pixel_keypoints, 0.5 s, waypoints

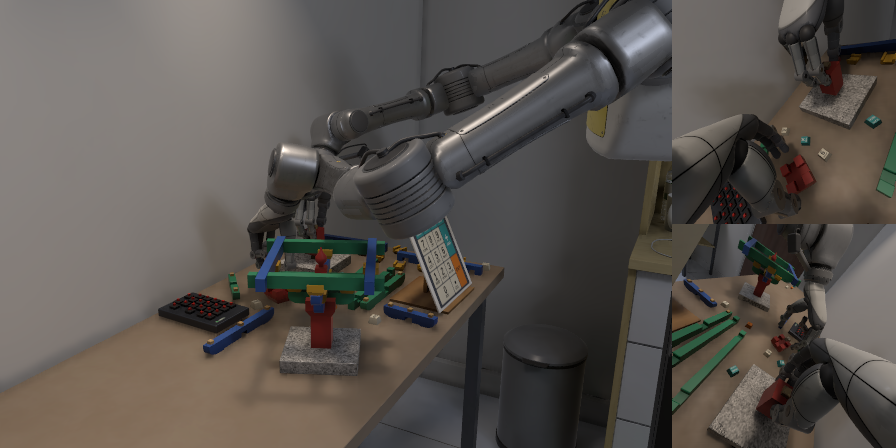R -47 16 1404, 1 96 29, -48 26 -84, 27, tips 15 29 134, 26 72 135, 7 72 135, -11 47 60. L -110 89 1245, 9 98 18, 61 8 -79, 61, tips 12 -13 134, 25 -90 135, 7 -90 135, -11 -43 72. Base. Camera 1288, 0 -96 -29

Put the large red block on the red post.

R477429500481506495474511504t501514497i499493498m499494498r500499500 L436482501453577504433569500t500500500i500500500m500500500r500500499 B500500500
